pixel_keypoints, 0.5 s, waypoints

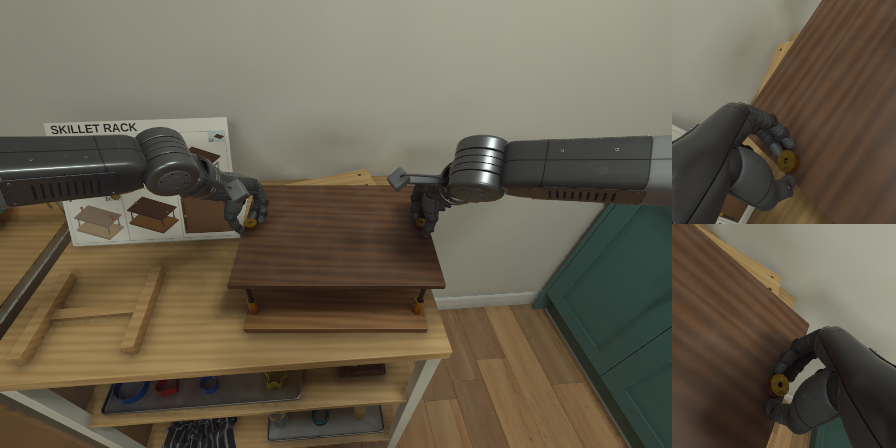R 170 -3 635, 0 72 69, -5 -69 72, 28, tips 14 24 124, 23 68 125, 5 66 124, -10 42 58, -22 41 52. L -169 -1 635, -1 72 69, -46 61 -64, 25, tips 8 -28 122, 24 -69 125, 6 -66 124, -10 -43 56, -22 -42 51. Base. Head 0 44. Camera 1128, 0 -72 -69

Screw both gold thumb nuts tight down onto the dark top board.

R598421501593509501577484502t500500500i500501500m501502501r500499506l501499505 L401420500413510495414483507t505503501i499500500m500498501r500500505l501503504 B500500500
